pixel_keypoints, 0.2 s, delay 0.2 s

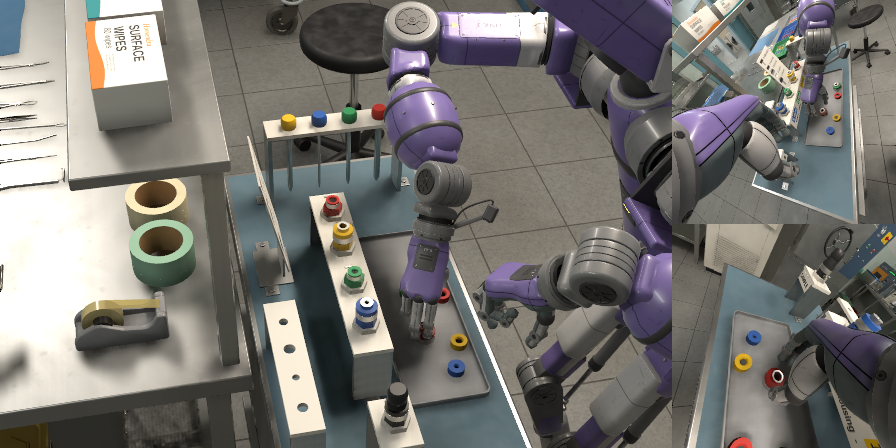R 146 152 1640, -1 74 68, -31 64 -70, 42, tips 15 18 125, 23 75 126, 7 75 125, -10 40 66. L 231 134 1327, -1 74 68, 73 47 -50, 40, tips 16 -19 125, 24 -75 126, 6 -74 126, -10 -40 66. Base. Camera 1268, 1 -74 -68

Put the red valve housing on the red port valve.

R593569505593625506582669504t500500500i500500500m500500500r500500500 L688554500t500500500m500500500r500500499 B500500500
